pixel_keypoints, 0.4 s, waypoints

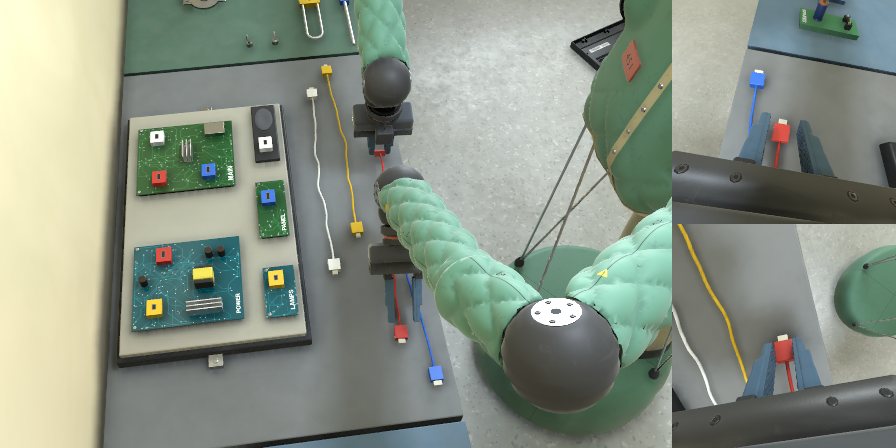R 87 -154 1441, 0 45 89, 100 -5 3, 21. L 114 153 1208, 4 100 9, -100 4 -2, 32. Base. Camera 1131, -1 -57 -82

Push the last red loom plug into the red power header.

R546332500537385500547385500 L561548524548652523578650524 B500500500
